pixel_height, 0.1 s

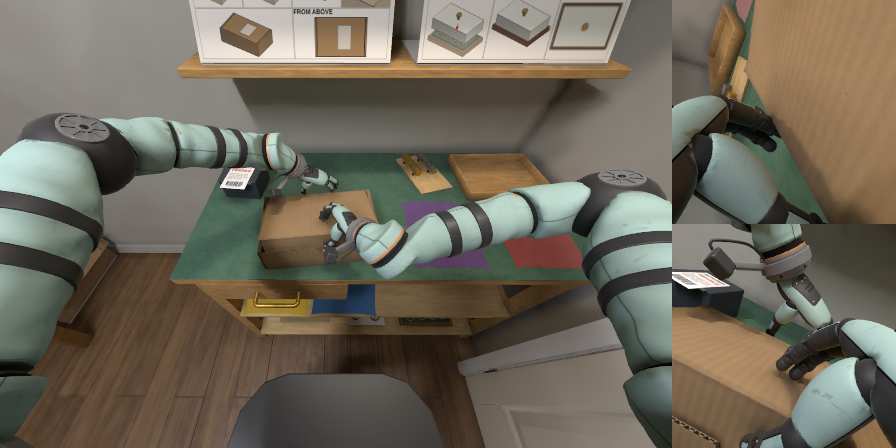R -25 416 308, -49 85 19, -10 -27 96, 56, tips 12 7 105, 18 74 105, 3 76 105. L -51 461 482, -2 95 32, -100 1 -8, 74, tips 13 4 104, 19 -84 106, 3 -82 105. Base. Head 0 43. Camera 537, 0 79 62, 100 0 0

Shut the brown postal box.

R324231117491500499503t501498500i500501500m499499500 L318191074500501500499t500500500i502502501m500500500 B500500500 E499500
